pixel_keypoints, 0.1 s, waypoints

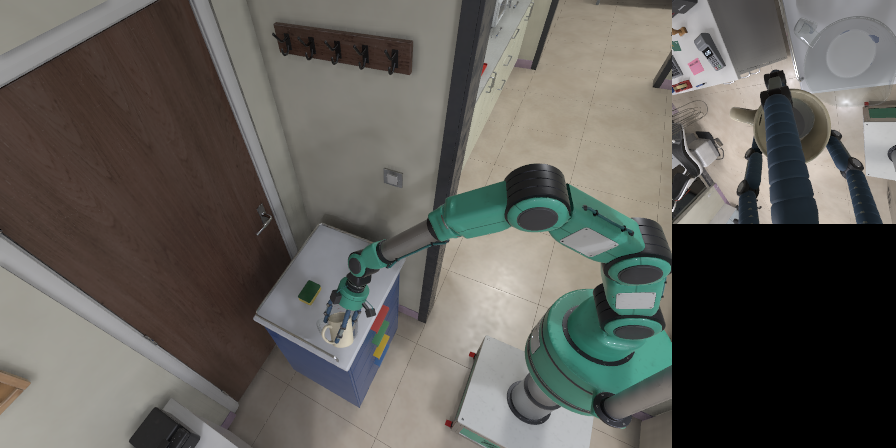R 7 361 1256, -27 82 50, 5 -51 86, 88. Camera 2333, -12 -62 -78

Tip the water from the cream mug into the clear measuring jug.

R511609524499665503502641504
